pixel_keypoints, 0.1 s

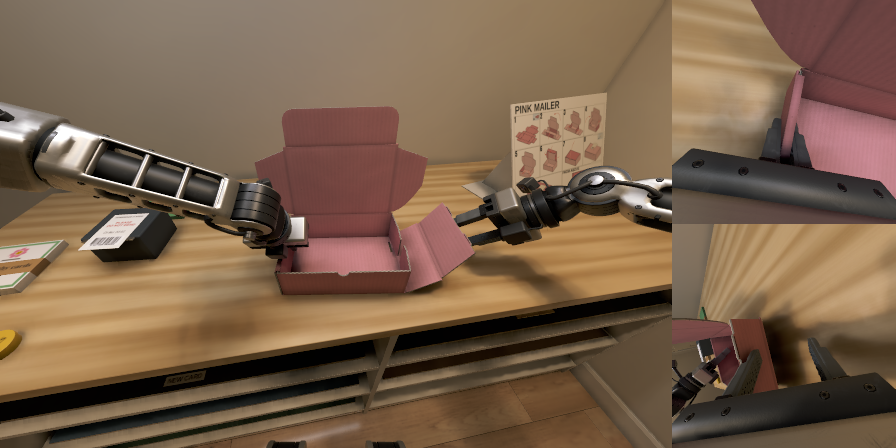R 266 21 484, -63 34 70, 75 52 42, 65. L -106 50 510, 3 34 94, 100 -4 -2, 9. Base. Head 0 40. Camera 402, 0 -76 -64

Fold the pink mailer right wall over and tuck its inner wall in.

R672490532597495495613531514 L438508502459531501450531502 B500500500
